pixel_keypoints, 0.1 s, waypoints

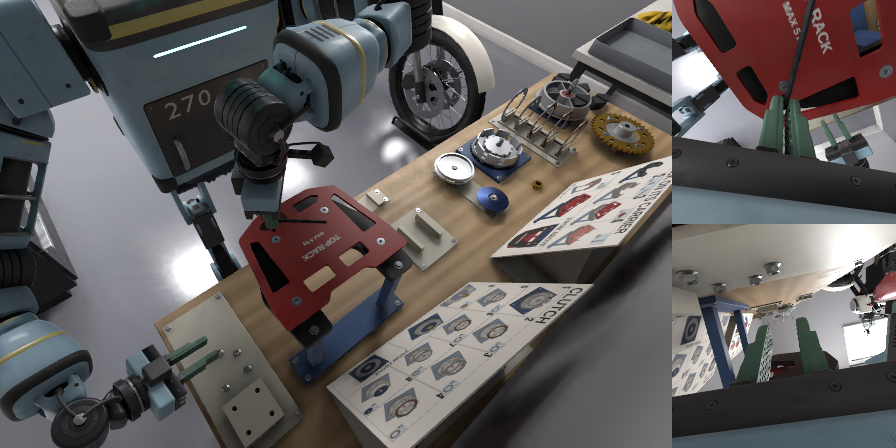R -249 242 674, 63 -31 71, -71 -59 37, 26. L -107 -9 591, -4 57 82, -2 82 -57, 4. Base. Camera 771, 5 -57 -82

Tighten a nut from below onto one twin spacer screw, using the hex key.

R312751514379703519364678517 L428416499436498501437484496 B500499500
